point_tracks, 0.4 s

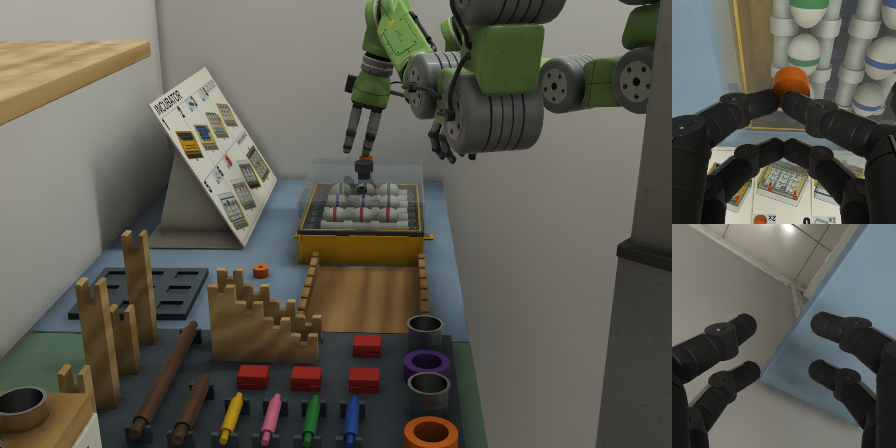R 259 -151 1650, 1 94 35, -88 17 -44, 34, tips 18 -25 147, 18 25 147, -18 25 146, -18 -26 147. L 40 -144 1479, -22 90 37, -8 37 -93, 1, tips 18 6 142, 18 -11 145, -18 -6 144, -18 6 144. Base. Camera 1363, -2 -94 -34
0: (458.7, 96.5, 1.609)
1: (466.6, 150.7, 1.662)
2: (445.9, 154.1, 1.638)
3: (0.018, -0.025, 0.147)
4: (0.018, 0.025, 0.147)
5: (-0.018, 0.025, 0.146)
6: (-0.018, -0.026, 0.147)
10: (371.1, 87.3, 1.435)
11: (355.8, 149.3, 1.470)
12: (356.4, 146.3, 1.489)
13: (0.018, 0.006, 0.142)
14: (0.018, -0.011, 0.145)
15: (-0.018, -0.006, 0.144)
16: (-0.018, 0.006, 0.144)
base: (0.000, 0.000, 0.000)

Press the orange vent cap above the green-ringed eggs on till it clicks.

0: (457.6, 96.9, 1.612)
1: (465.6, 151.0, 1.665)
2: (445.0, 154.4, 1.641)
5: (-0.018, 0.026, 0.147)
10: (371.0, 89.4, 1.436)
11: (355.5, 151.5, 1.470)
12: (356.1, 148.8, 1.488)
13: (0.018, 0.003, 0.143)
14: (0.018, 0.003, 0.140)
15: (-0.018, 0.004, 0.140)
16: (-0.018, -0.002, 0.140)
